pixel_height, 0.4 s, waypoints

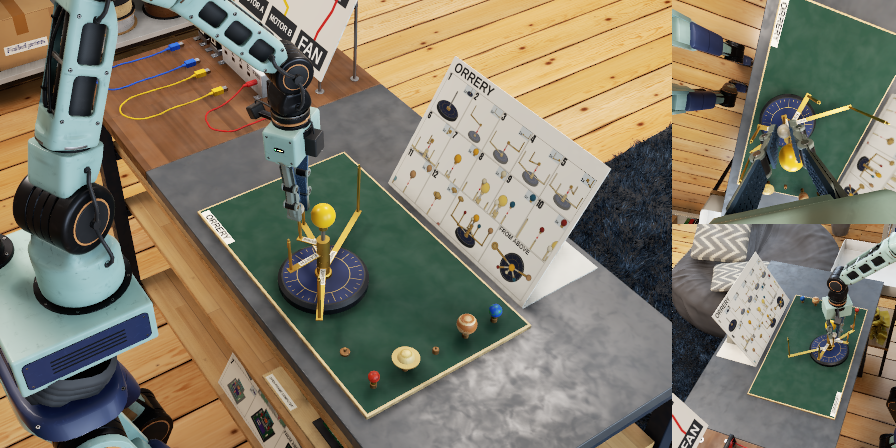R -61 1059 1200, 4 100 -2, 42 0 91, 19. Base. Camera 1242, 0 68 74, 100 -1 0

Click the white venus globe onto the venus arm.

R297206177500500499481 B500500500
